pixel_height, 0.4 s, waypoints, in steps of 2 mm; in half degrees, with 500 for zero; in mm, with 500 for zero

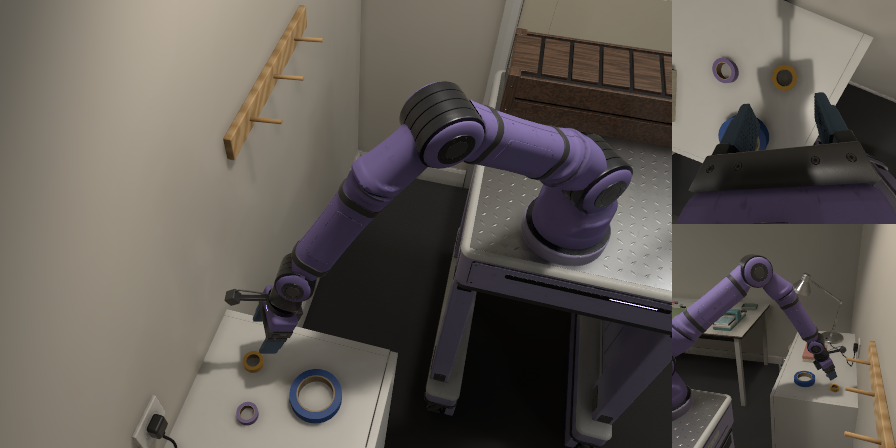R -162 1147 623, -40 91 -14, -25 4 97, 69. Camera 2064, -1 78 62, 100 1 0

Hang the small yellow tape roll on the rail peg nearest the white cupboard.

R251352430502490513500
